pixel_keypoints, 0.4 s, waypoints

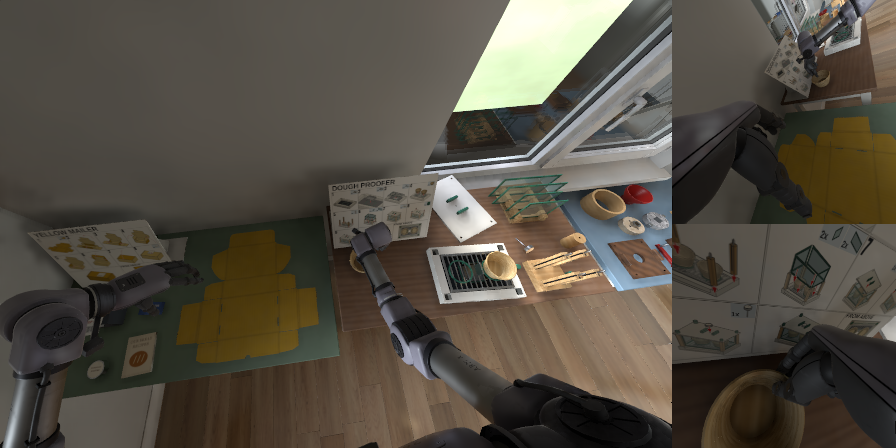R 141 111 944, -20 70 68, 50 -53 69, 3, tips 15 36 125, 21 54 126, 5 53 126, -11 40 66, -27 37 59. L -405 179 569, 0 45 89, -68 65 -33, 96, tips 15 12 123, 26 -105 124, 5 -106 125, -16 -106 122, -40 -102 103. Base. Head -17 63. Camera 1802, 0 -45 -89

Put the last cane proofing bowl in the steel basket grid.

R546505469535535476536533467t502521493i499493496m500490495r500500496l500500497 Lt500500500i500500500m500500500 B500500500 E501500
